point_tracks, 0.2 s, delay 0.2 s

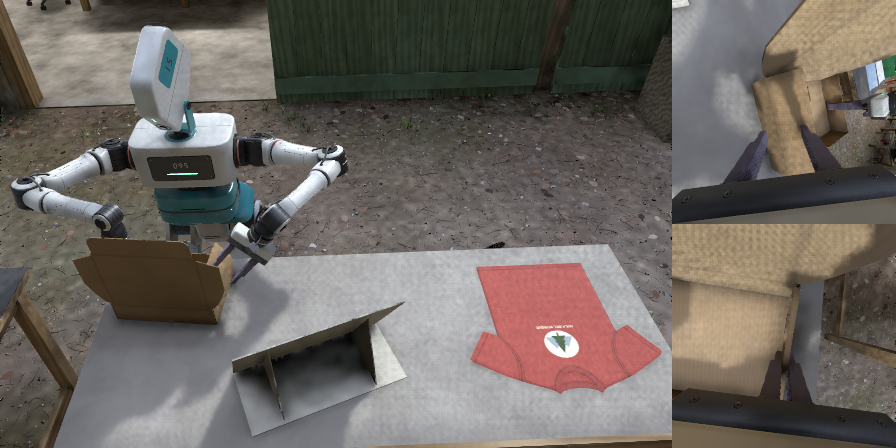R -627 183 1640, 0 78 63, -100 -5 6, 9. L -324 141 1569, -63 61 49, -77 -56 -31, 61. Base. Camera 2045, -2 -75 -66
0: (119.9, 253.6, 1.565)
1: (134.3, 283.1, 1.639)
2: (125.1, 282.5, 1.641)
10: (246.5, 247.4, 1.511)
11: (212.3, 264.0, 1.557)
12: (235.5, 278.7, 1.582)
base: (0.000, 0.000, 0.000)

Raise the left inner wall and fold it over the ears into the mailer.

0: (120.6, 253.5, 1.564)
1: (134.1, 283.0, 1.639)
2: (125.9, 282.4, 1.640)
10: (235.1, 246.4, 1.514)
11: (202.6, 264.7, 1.563)
12: (228.0, 278.9, 1.586)
